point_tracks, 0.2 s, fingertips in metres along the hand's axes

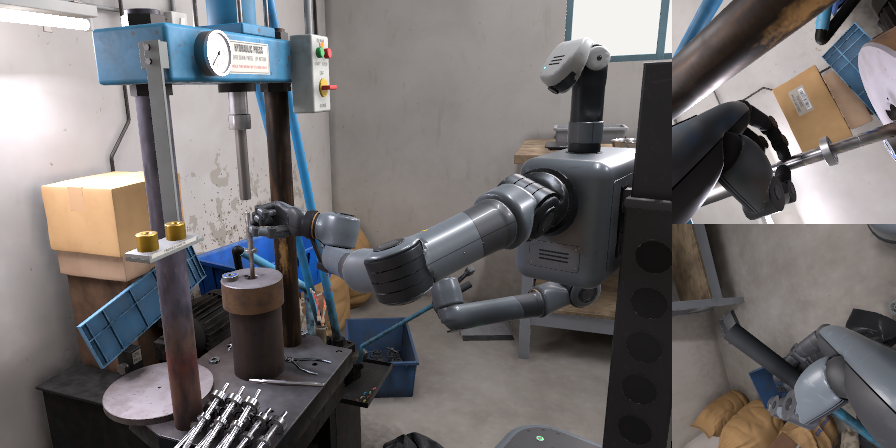R 305 203 1557, -17 -24 96, 47 83 29, 17, tips 17 30 124, 25 63 125, 6 64 125, -14 64 121. L -203 7 1216, -95 13 -28, 31 44 -85, 0, tips 17 -34 107, 24 -53 109, 6 -45 64, -14 -43 56. Base. Camera 1168, -4 -97 -24
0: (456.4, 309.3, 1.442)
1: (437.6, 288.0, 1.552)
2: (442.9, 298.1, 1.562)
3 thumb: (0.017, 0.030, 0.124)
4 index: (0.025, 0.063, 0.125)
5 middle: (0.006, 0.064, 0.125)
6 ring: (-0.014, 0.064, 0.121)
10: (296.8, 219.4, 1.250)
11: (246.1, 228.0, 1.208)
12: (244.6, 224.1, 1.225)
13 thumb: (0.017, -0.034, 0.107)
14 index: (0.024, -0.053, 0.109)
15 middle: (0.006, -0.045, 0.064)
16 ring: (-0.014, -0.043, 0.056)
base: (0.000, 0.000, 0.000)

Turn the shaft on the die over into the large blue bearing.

0: (456.3, 308.2, 1.440)
1: (438.6, 289.3, 1.552)
2: (441.8, 295.2, 1.558)
3 thumb: (0.017, 0.030, 0.123)
4 index: (0.024, 0.050, 0.120)
5 middle: (0.006, 0.064, 0.124)
10: (297.2, 213.7, 1.245)
11: (246.3, 222.1, 1.203)
12: (244.8, 218.3, 1.220)
13 thumb: (0.018, -0.042, 0.104)
14 index: (0.023, -0.044, 0.103)
16 ring: (-0.013, -0.043, 0.056)
